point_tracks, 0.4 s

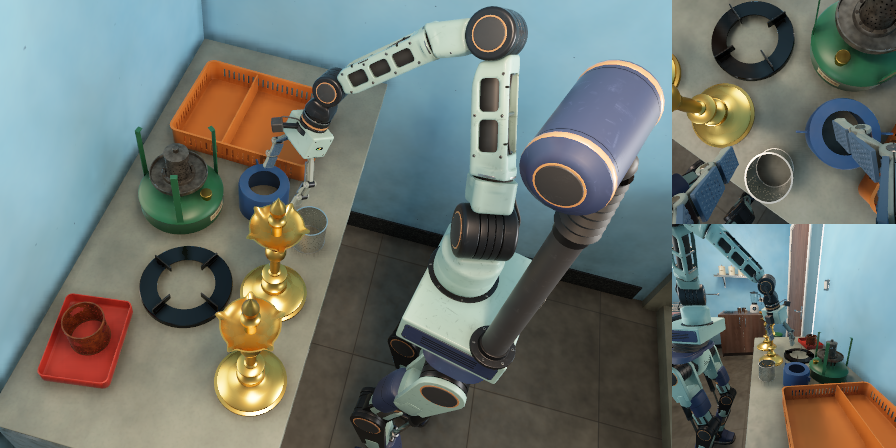R -123 -96 1538, -41 66 63, -53 -74 42, 114. Base. Camera 1417, 10 -57 -81
0: (301.5, 143.5, 1.463)
1: (296.3, 202.4, 1.510)
2: (267.6, 161.3, 1.567)
base: (0.000, 0.000, 0.000)

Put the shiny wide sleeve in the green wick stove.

0: (326.4, 163.9, 1.506)
1: (323.6, 220.7, 1.554)
2: (292.0, 181.7, 1.608)
